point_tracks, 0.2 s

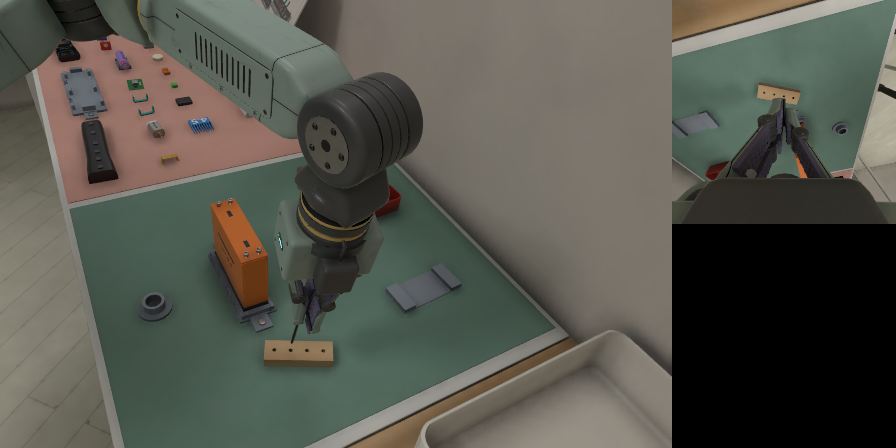R -33 91 550, -21 65 73, -95 5 -31, 2. Base. Camera 551, 9 -74 -66
0: (325.6, 237.7, 0.463)
1: (313.8, 307.2, 0.554)
2: (294.2, 309.2, 0.547)
base: (0.000, 0.000, 0.000)

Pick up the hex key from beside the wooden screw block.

0: (315.3, 186.5, 0.450)
1: (306.2, 268.1, 0.539)
2: (287.4, 269.5, 0.534)
